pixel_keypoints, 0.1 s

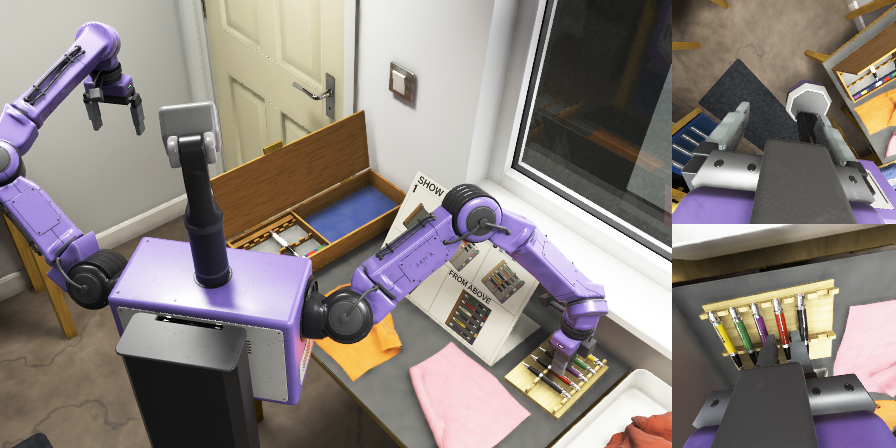R 501 312 1523, -1 75 67, -74 44 -50, 21. L -502 -227 1587, 0 75 66, 98 12 -14, 94. Base. Camera 1309, 0 -75 -66

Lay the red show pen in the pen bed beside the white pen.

R736659503729704503718719503 L272283500 B500500500
